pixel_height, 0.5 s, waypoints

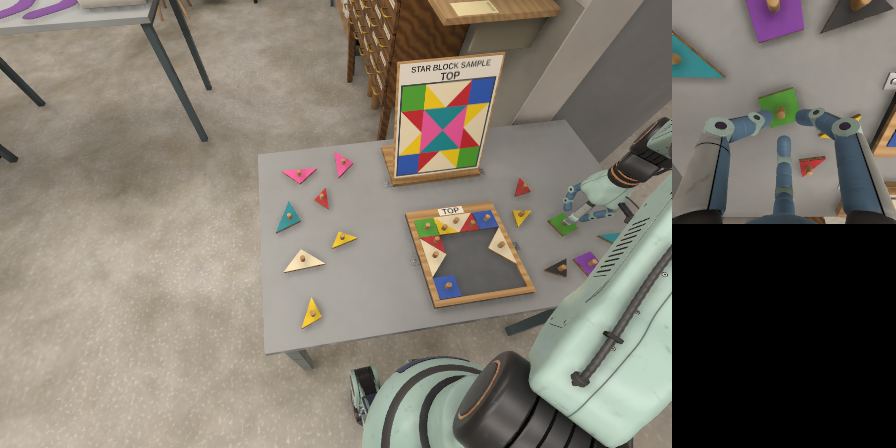R 620 665 411, 0 100 -1, -93 0 36, 31, tips 0 -23 146, 20 12 146, -21 12 146. Base. Head -8 60. Camera 722, 0 87 50, 100 0 0

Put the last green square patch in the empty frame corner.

R567219027500500499484t500509500i493496500m505497500 B500500500
